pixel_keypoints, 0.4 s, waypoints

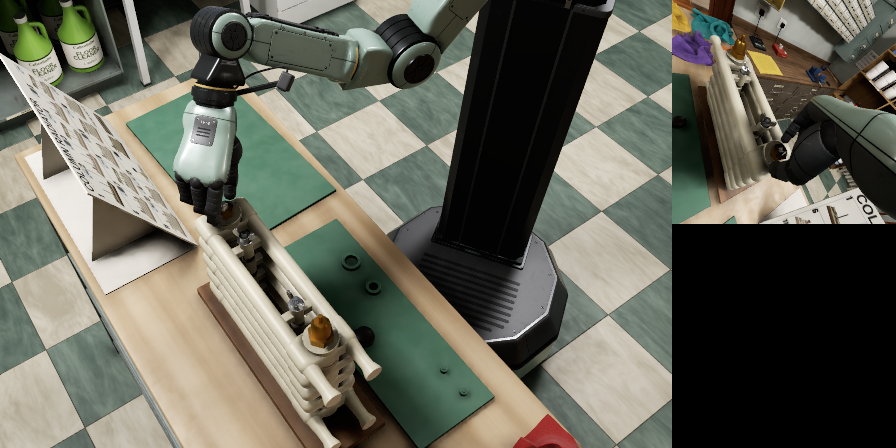R -177 -31 1115, -1 62 78, -25 76 -60, 22, tips 20 27 149, 20 85 150, 8 52 89, -13 49 79. Base. Camera 1126, 0 -61 -79

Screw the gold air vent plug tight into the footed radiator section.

R376388501384458498390483501t500501500i500500500m500500500r500500500 B500500500
